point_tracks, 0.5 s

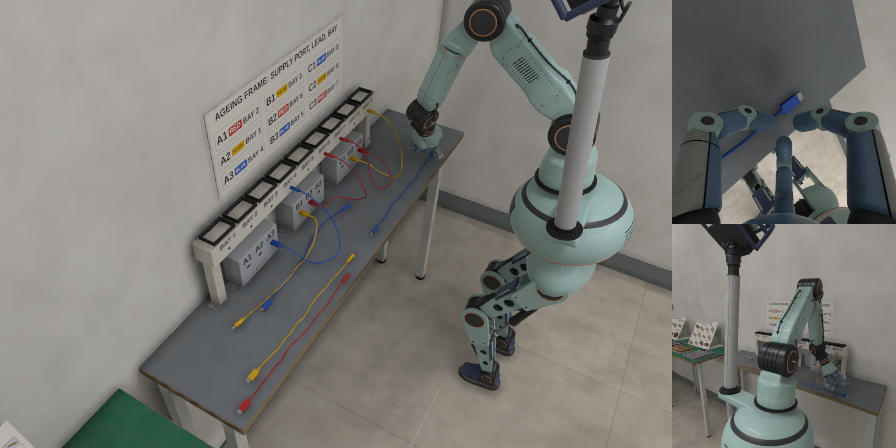R 317 -253 1915, 24 29 93, 97 -16 -20, 22, tips 0 -19 133, 16 9 133, -16 10 133. Base. Camera 1178, 0 -72 -69
0: (425.5, 132.2, 1.804)
1: (422.8, 149.0, 1.919)
2: (435.1, 146.7, 1.911)
3: (0.000, -0.019, 0.133)
4: (0.016, 0.009, 0.133)
5: (-0.016, 0.010, 0.133)
base: (0.000, 0.000, 0.000)

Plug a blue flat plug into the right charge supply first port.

0: (427.3, 134.7, 1.829)
1: (424.8, 151.2, 1.945)
2: (437.1, 149.1, 1.935)
4: (0.016, 0.010, 0.133)
5: (-0.017, 0.009, 0.132)
